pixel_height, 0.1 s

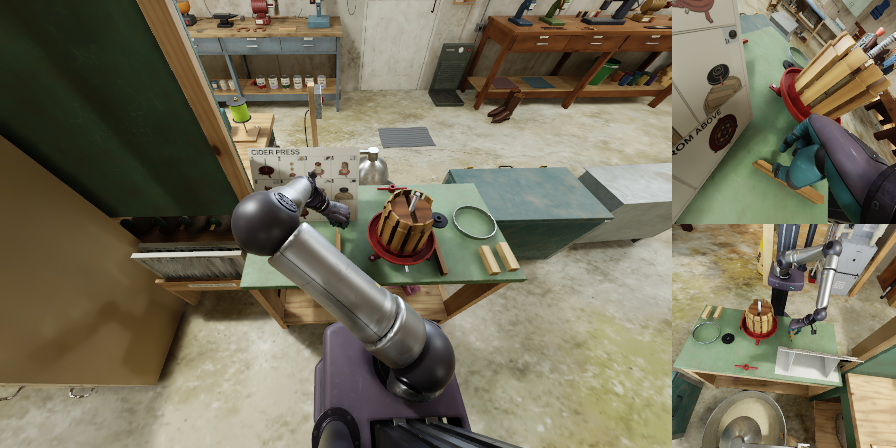R 11 688 505, 1 100 0, 100 -1 3, 8, tips 15 30 124, 15 63 126, 7 43 74, -10 40 66, -22 39 60. Base. Camera 772, 0 81 59, 100 0 0

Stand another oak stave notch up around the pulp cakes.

R336225069500501501500t500500500i500500500m500500500l500500500 B500500500
